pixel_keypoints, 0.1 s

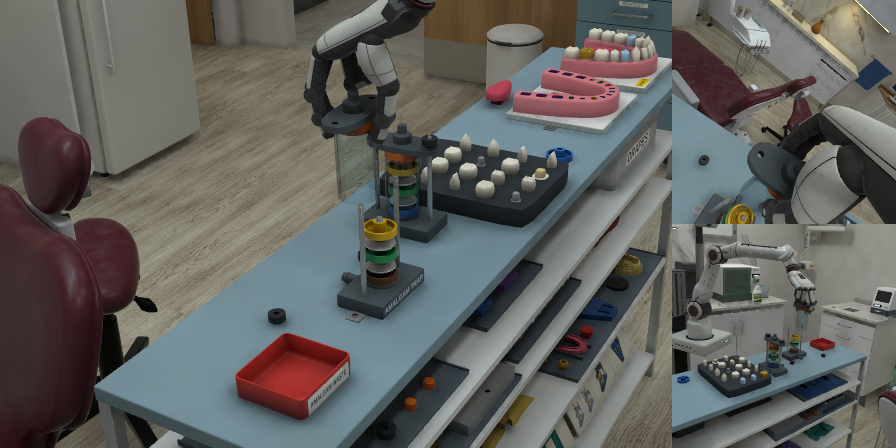R 27 -137 1407, 5 89 46, -84 -21 50, 53, tips 22 29 176, 33 103 178, 9 103 177, -15 61 80, -31 59 72. Base. Camera 802, -5 -89 -46

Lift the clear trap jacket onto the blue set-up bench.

R490268519512393521478382515t501514498i499493499m500493498r500501500l501499500 B500500500
